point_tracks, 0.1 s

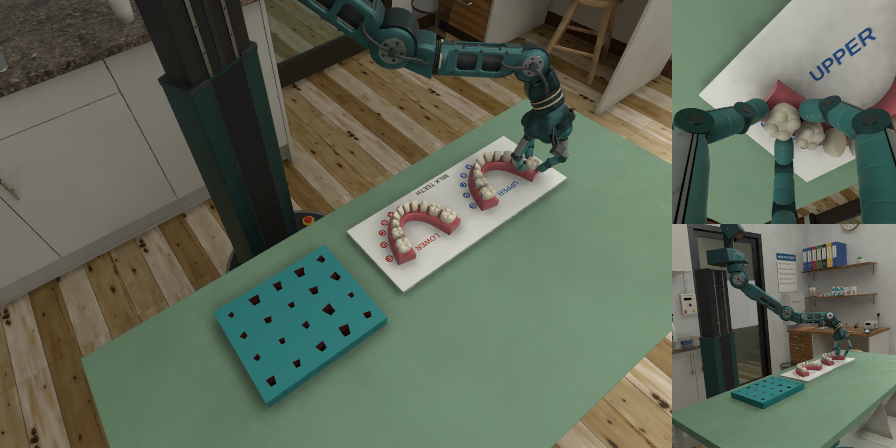R 446 -141 998, 7 61 79, -82 -42 40, 33, tips 0 -25 152, 21 12 151, -22 13 151. Base. Camera 776, -7 -62 -78
0: (547.0, 119.1, 0.904)
1: (542.0, 165.3, 0.988)
2: (519.1, 157.0, 1.009)
3: (0.000, -0.025, 0.152)
4: (0.021, 0.012, 0.151)
5: (-0.022, 0.013, 0.151)
base: (0.000, 0.000, 0.000)

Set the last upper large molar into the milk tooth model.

0: (547.2, 118.4, 0.903)
1: (544.0, 165.4, 0.985)
2: (517.6, 155.8, 1.009)
3: (0.000, -0.027, 0.152)
4: (0.026, 0.015, 0.152)
5: (-0.025, 0.014, 0.152)
